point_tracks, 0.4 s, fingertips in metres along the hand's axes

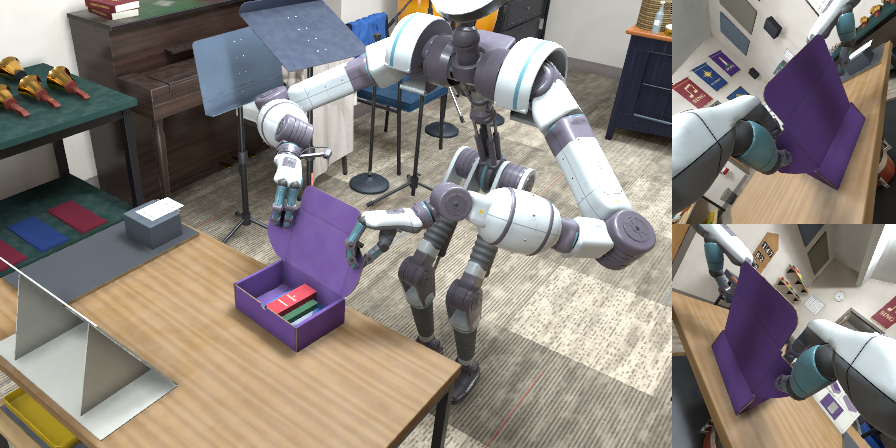R -133 -10 1664, -18 98 11, -2 11 -99, 0, tips 22 47 153, 32 65 154, 6 63 153. L 51 86 1516, -47 86 21, 87 40 30, 0, tips 21 -49 152, 28 -68 154, 6 -65 153. Base. Camera 1841, 2 -85 -52
0: (290.9, 172.3, 1.651)
1: (282.9, 218.6, 1.674)
2: (282.1, 219.4, 1.654)
3 thumb: (0.022, 0.047, 0.153)
4 index: (0.032, 0.065, 0.154)
5 middle: (0.006, 0.063, 0.153)
10: (382.4, 215.5, 1.490)
11: (360.9, 261.8, 1.519)
12: (353.5, 258.5, 1.513)
13 thumb: (0.021, -0.049, 0.152)
14 index: (0.028, -0.068, 0.154)
15 middle: (0.006, -0.065, 0.153)
base: (0.000, 0.000, 0.000)

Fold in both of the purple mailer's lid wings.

0: (286.6, 172.9, 1.639)
1: (282.2, 219.9, 1.663)
2: (283.9, 221.1, 1.644)
3 thumb: (0.025, 0.072, 0.142)
4 index: (0.029, 0.048, 0.147)
5 middle: (0.006, 0.057, 0.150)
10: (381.6, 217.1, 1.479)
11: (357.1, 261.4, 1.515)
12: (349.7, 256.8, 1.514)
13 thumb: (0.024, -0.074, 0.142)
14 index: (0.029, -0.051, 0.147)
15 middle: (0.006, -0.059, 0.150)
